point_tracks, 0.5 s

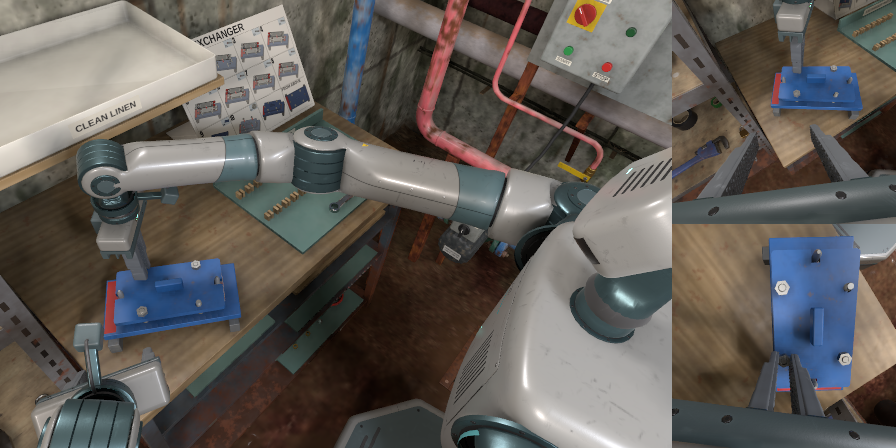R -376 87 874, -11 65 75, 8 76 -65, 16. L -310 205 640, -36 4 93, 89 -27 36, 76. Base. Camera 848, 11 -65 -75
0: (125.3, 227.6, 0.784)
1: (142.0, 260.3, 0.886)
2: (138.4, 275.5, 0.863)
10: (106.8, 394.3, 0.528)
11: (150.9, 355.2, 0.657)
12: (78.4, 381.3, 0.623)
base: (0.000, 0.000, 0.000)

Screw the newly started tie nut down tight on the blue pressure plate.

0: (126.2, 227.8, 0.785)
1: (146.2, 266.6, 0.878)
2: (135.2, 269.1, 0.871)
10: (106.9, 394.5, 0.528)
11: (151.0, 355.4, 0.657)
12: (78.5, 381.6, 0.623)
